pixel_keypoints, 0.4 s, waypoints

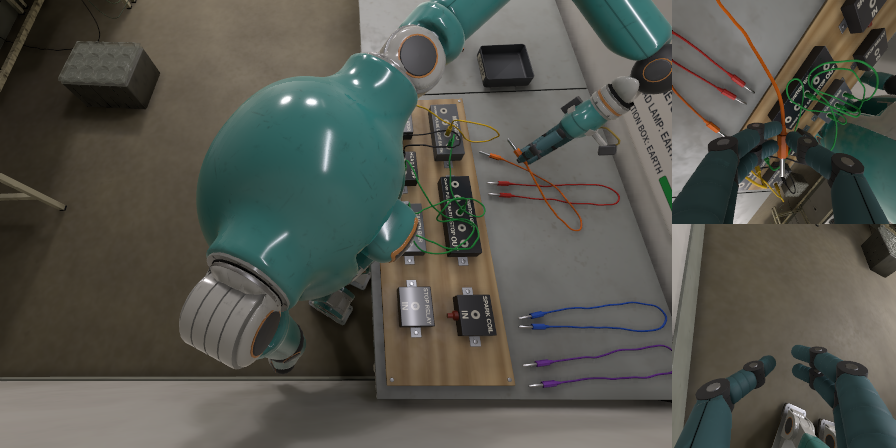R -276 391 1173, -50 -9 86, 6 -100 -7, 17, tips 0 -18 145, 12 16 146, -12 16 146. L 412 -147 697, -44 42 79, -73 34 -59, 5, tips 0 10 145, 12 -10 146, -12 -13 147. Base. Camera 1580, -5 -36 -93

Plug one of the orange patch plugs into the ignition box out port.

R435679500424668500424649500t500500500i500500501m500500501 L749362487682409468685413464t500487494i500510496m500511495 B500500500
